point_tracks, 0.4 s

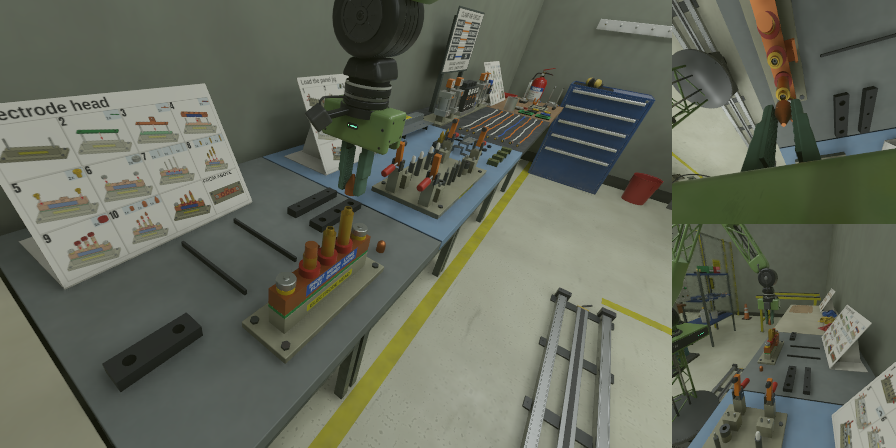R 24 -52 526, -12 83 55, -79 -42 46, 19. Base. Camera 446, 12 -83 -55
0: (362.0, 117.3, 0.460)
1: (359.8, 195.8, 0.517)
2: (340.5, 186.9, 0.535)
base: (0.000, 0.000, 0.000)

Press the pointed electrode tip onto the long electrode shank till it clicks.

0: (359.7, 130.4, 0.469)
1: (353.1, 204.0, 0.530)
2: (343.5, 199.3, 0.539)
